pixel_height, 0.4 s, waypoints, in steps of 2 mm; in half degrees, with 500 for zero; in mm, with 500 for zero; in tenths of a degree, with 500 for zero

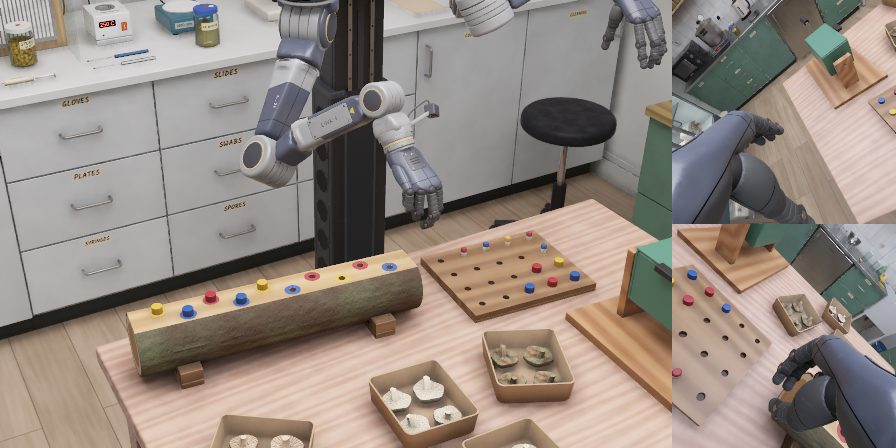R 159 905 1562, 0 100 0, 57 0 -82, 15, tips 15 32 125, 23 62 125, 6 62 125, -10 40 66, -22 39 60. L 582 679 1829, 0 100 0, -47 0 88, 96, tips 15 12 123, 21 -106 124, 4 -106 125, -12 -107 122, -28 -104 102. Base. Camera 1915, 0 51 86, 100 1 0

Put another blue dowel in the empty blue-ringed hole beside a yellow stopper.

R481218479500475500501t500500499i500500501m500500500r500500500l500500500 L625052618 B500500500
